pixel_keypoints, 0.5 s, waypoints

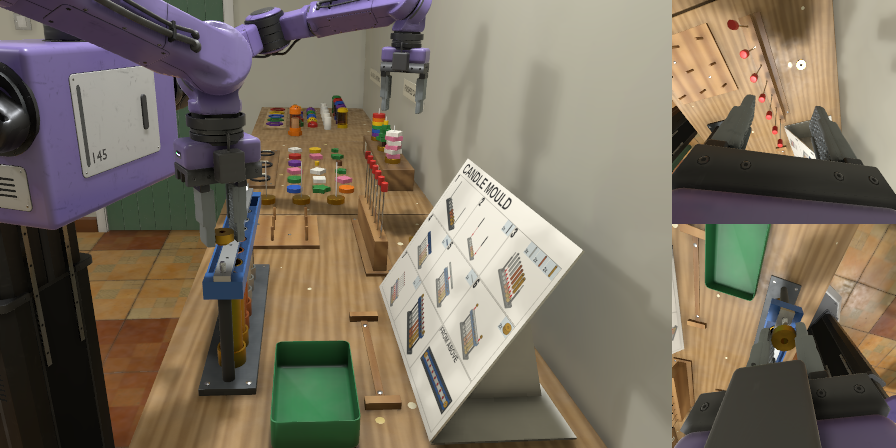R -146 11 696, -2 94 35, -84 17 -51, 28. L 146 -259 1191, -3 94 35, 92 16 -35, 66. Base. Camera 498, 2 -93 -35

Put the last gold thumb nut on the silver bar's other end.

R380385505399516502371524509 L569238499584326500546321500 B500500500
